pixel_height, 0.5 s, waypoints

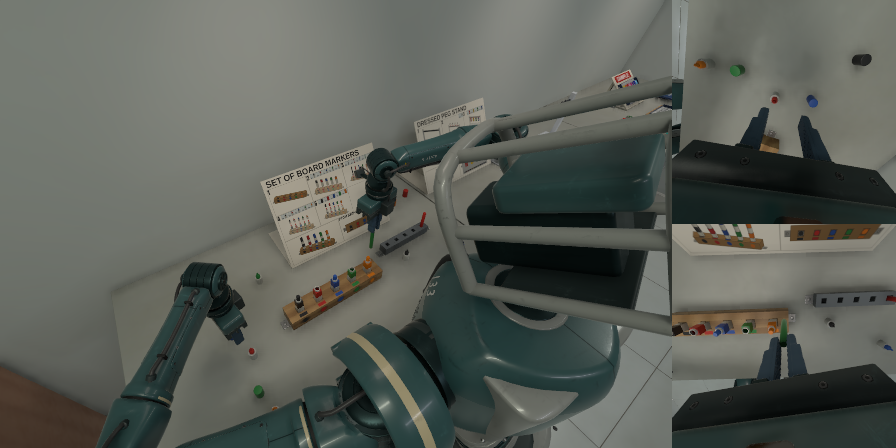R 108 611 601, 0 100 0, 71 0 70, 10. L -240 669 317, 0 100 0, -71 0 70, 42. Base. Camera 811, 0 71 71, 100 0 0

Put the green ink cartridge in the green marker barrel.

R353243200499522501497 L232330141 B500500500
